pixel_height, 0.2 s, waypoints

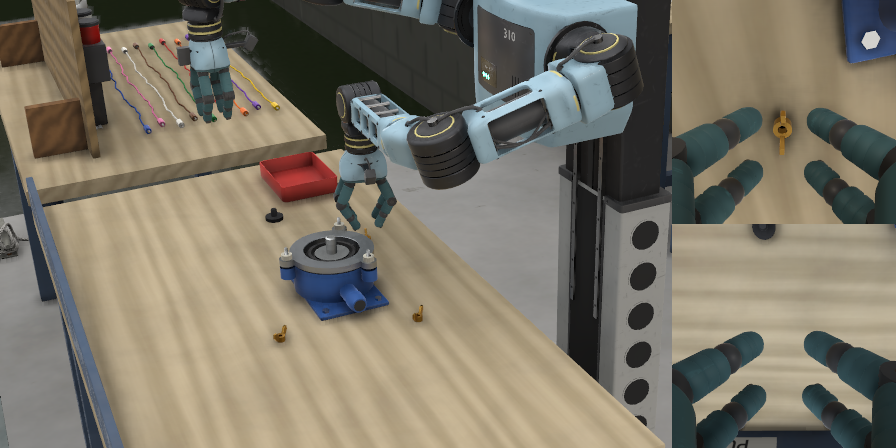R -260 655 1905, 0 100 0, 35 0 -94, 22, tips 19 -19 131, 19 19 131, -19 19 131, -19 -19 131. L 0 855 1842, 0 100 1, -99 0 -14, 25, tips 19 21 131, 19 -20 131, -19 -21 131, -19 21 131. Base. Camera 907, -3 42 90, 100 6 0

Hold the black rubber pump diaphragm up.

R213109252500500500499t500500500i500500500m500500500r500500500 L360192108500509500501t500500500i500500500m500499500r500501500 B500500500
